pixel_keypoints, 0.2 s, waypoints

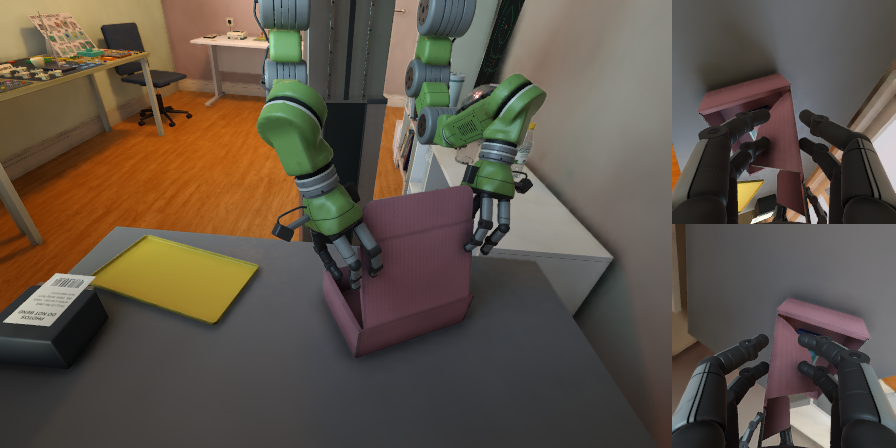R 29 76 544, 34 84 42, -53 -19 82, 32, tips 18 -24 147, 18 24 146, -18 24 146, -18 -26 147. L 248 33 626, -23 95 20, 22 25 -94, 31, tips 19 24 147, 18 -23 147, -18 -24 147, -18 26 147. Base. Camera 541, 6 -82 -57

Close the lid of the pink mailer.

R478491619514584587497574589t500500499i500500500m500500501r500502501 L627449601623541577607532581t500500500i500499500m500499500r500498500 B500500500
